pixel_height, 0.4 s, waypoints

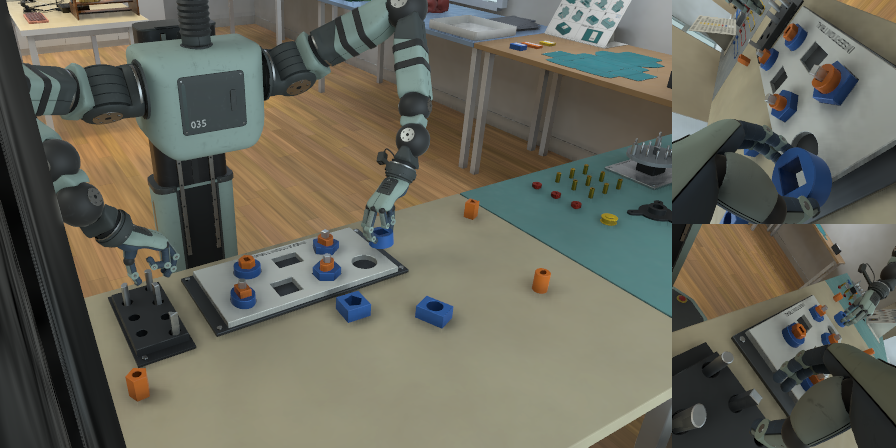R -322 609 906, 0 100 0, 79 0 61, 39, tips 13 14 105, 20 65 105, 6 65 106, -9 34 56. L 101 629 1100, 8 99 -7, 69 -1 72, 44, tips 12 -11 105, 21 -68 105, 5 -68 105, -9 -36 47. Base. Camera 698, 1 49 87, 100 -1 0

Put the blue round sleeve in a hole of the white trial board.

R151273089500501500501t500501500i500500500m500500500r500500499 L364246057498501499485t503463488i497520496m500519494r501501501 B500499500
